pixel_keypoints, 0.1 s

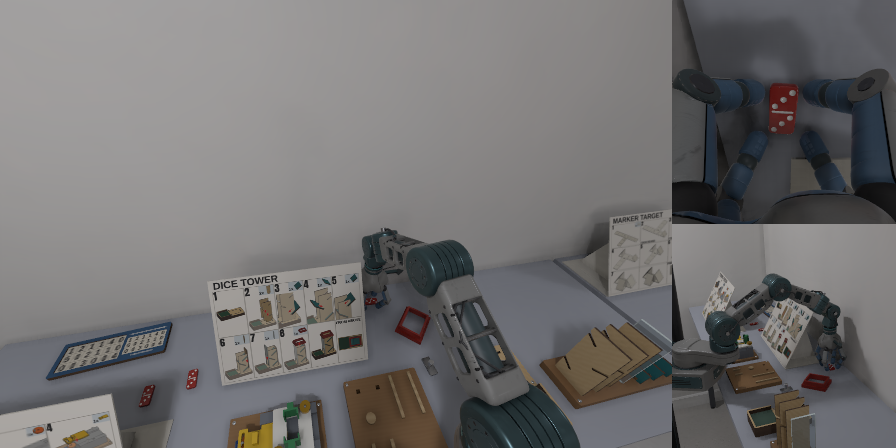R 122 277 921, 0 81 59, -58 48 -66, 53, tips 0 -36 157, 35 0 157, 0 36 157, -36 0 157. Base. Camera 777, 0 -81 -58

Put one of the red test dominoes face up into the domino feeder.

R536578501539599504527622497t500500499i500500500m500501500r499500500
